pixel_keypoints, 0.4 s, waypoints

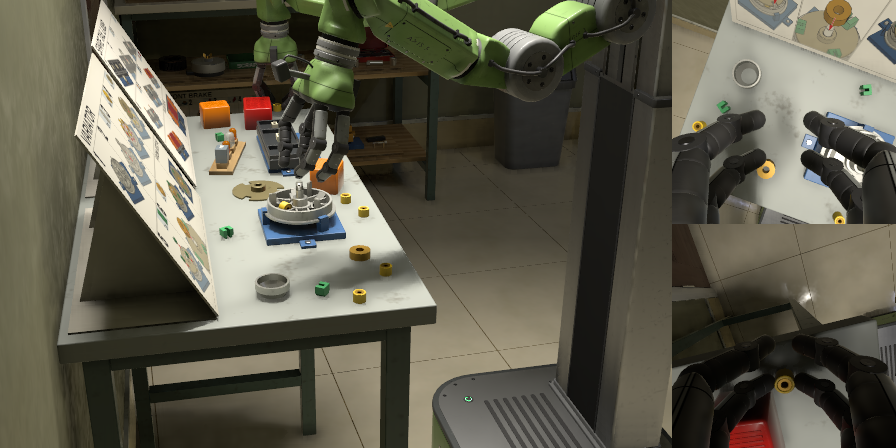R -129 -273 2055, 1 88 47, 100 0 -3, 13, tips 18 -14 147, 18 14 147, -18 16 147, -18 -16 147. L -45 -83 1313, -28 93 23, -50 -34 80, 30, tips 18 23 147, 18 -23 147, -18 -23 147, -18 23 147. Base. Camera 605, -1 -91 -40

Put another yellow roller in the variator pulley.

R438226496432305496450305496t500500500i500500500m500496499r500503499 L491289500458402501476420499t500500499i500500500m500500500r500500500 B500500500
